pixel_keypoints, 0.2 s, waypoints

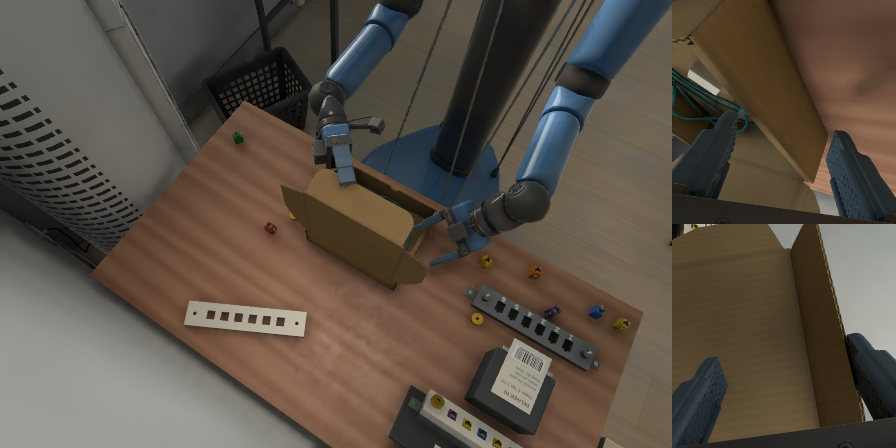R 17 -57 803, 16 89 -43, 2 -44 -90, 94. L 197 42 930, -66 37 66, 40 91 -11, 70. Base. Camera 944, -1 -40 -92

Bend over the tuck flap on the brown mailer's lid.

R490357476499460477502411474 L644494480603555482585496482
